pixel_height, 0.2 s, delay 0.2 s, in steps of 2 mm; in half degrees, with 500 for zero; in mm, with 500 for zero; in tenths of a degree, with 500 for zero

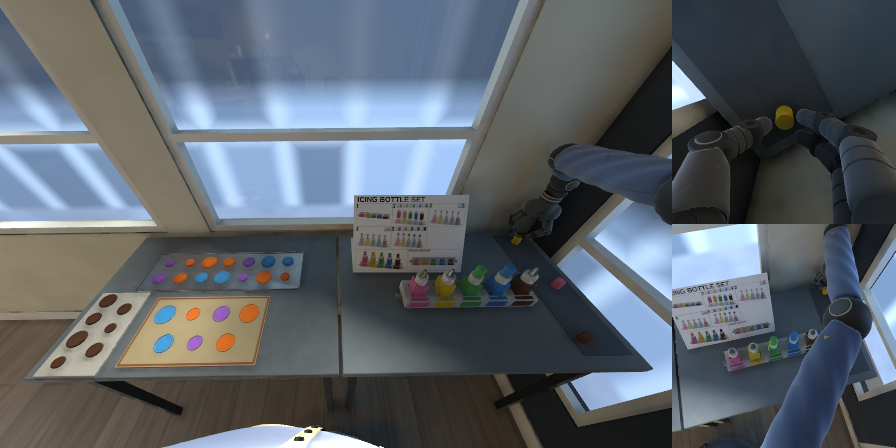R 793 670 691, 0 100 3, -81 -2 58, 31, tips 0 -27 176, 15 26 178, -15 26 178. Base. Camera 1520, 0 66 75, 100 1 0

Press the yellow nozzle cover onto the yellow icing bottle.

R518236413500500500501t500500500i500500500m500500500 B500500500
